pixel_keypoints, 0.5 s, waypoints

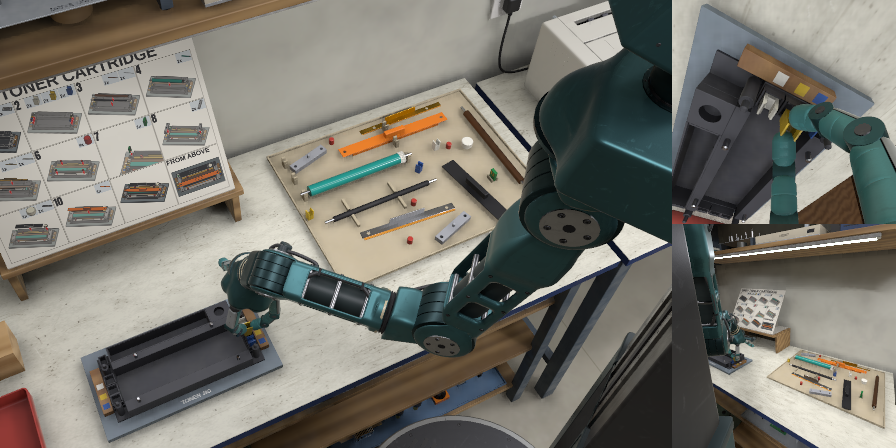R -158 173 1341, -15 65 75, 43 72 -54, 84, tips 0 -122 127, 12 7 153, -12 7 152. Base. Camera 1252, 3 -60 -80

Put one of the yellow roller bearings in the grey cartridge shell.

R415587504404616501422675507t500499500i497499499m504498498 B500500500
